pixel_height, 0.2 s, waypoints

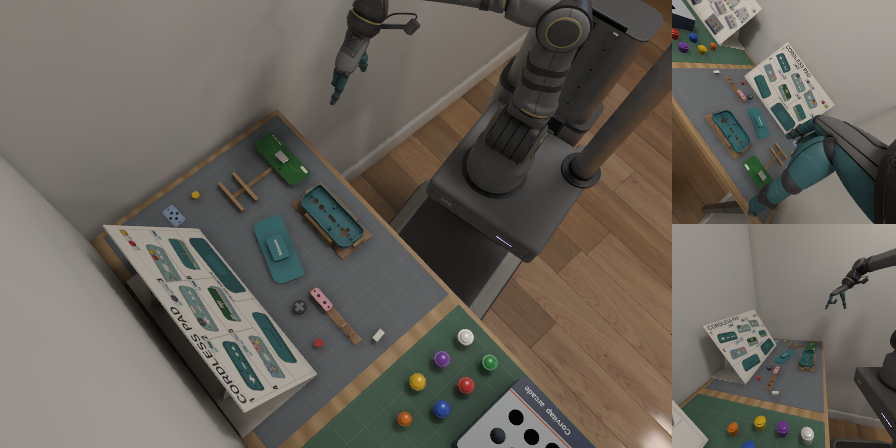R 52 986 696, 0 100 0, -61 0 -79, 61, tips 13 -10 103, 13 89 104, 5 37 63. Base. Camera 1275, 3 93 38, 100 -3 0

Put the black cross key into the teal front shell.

R346089286500499500484t500512501i500489501m500500500 B500500500
